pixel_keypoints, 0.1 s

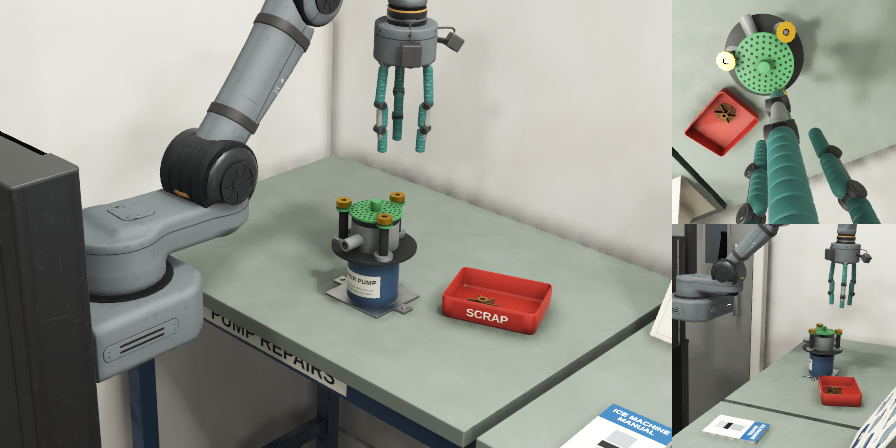R 106 -139 1845, -3 91 42, -90 -20 38, 56. Base. Camera 912, 2 -91 -42

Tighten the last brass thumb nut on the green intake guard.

R566258497588370496538356499 B500500500
